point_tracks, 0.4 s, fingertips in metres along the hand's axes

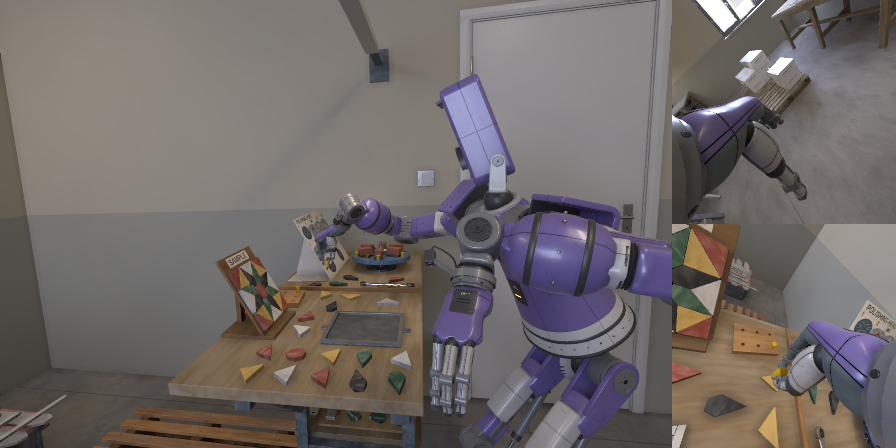R -33 131 1383, 4 99 15, -80 -6 60, 4, tips 15 33 124, 17 58 125, 7 45 63, -10 43 56. L 171 232 579, 5 99 15, 53 -15 84, 96, tips 15 12 123, 21 -106 124, 4 -106 125, -13 -107 122. Base. Camera 480, -5 -99 -15
0: (324.3, 226.6, 1.365)
1: (328.4, 260.7, 1.375)
2: (323.0, 259.9, 1.390)
3 thumb: (0.015, 0.033, 0.124)
4 index: (0.017, 0.058, 0.125)
5 middle: (0.007, 0.045, 0.063)
6 ring: (-0.010, 0.043, 0.056)
10: (450.9, 302.6, 0.561)
11: (461.7, 363.1, 0.628)
12: (439.5, 401.8, 0.531)
13 thumb: (0.015, 0.012, 0.123)
14 index: (0.021, -0.106, 0.124)
15 middle: (0.004, -0.106, 0.125)
16 ring: (-0.013, -0.107, 0.122)
base: (0.000, 0.000, 0.000)

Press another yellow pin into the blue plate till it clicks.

0: (345.2, 218.1, 1.377)
1: (348.9, 252.0, 1.388)
2: (344.6, 251.3, 1.401)
3 thumb: (0.018, 0.049, 0.119)
4 index: (0.019, 0.042, 0.119)
6 ring: (-0.010, 0.044, 0.056)
10: (450.9, 302.3, 0.561)
11: (461.7, 362.8, 0.627)
12: (439.4, 401.5, 0.530)
